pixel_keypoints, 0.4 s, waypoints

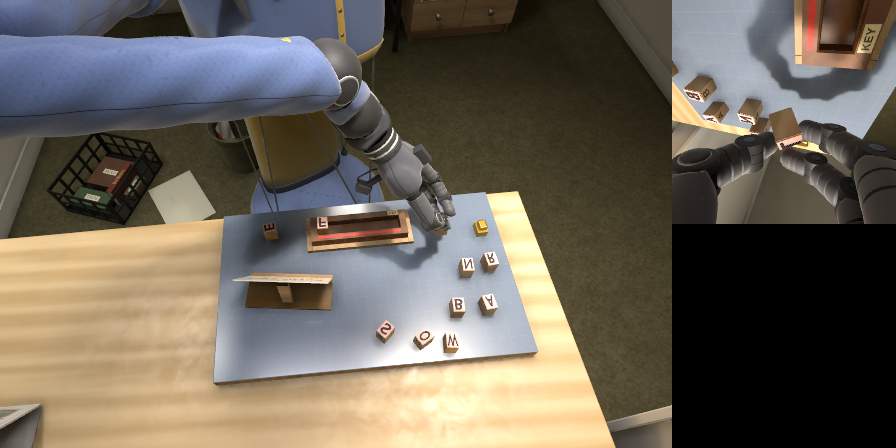R 193 -16 780, 62 58 52, 6 -70 71, 10, tips 0 -17 175, 15 23 179, -15 8 174. Camera 1572, -4 -52 -85

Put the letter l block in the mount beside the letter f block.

R559405487588486489581483483t500504499i500486496m500505501
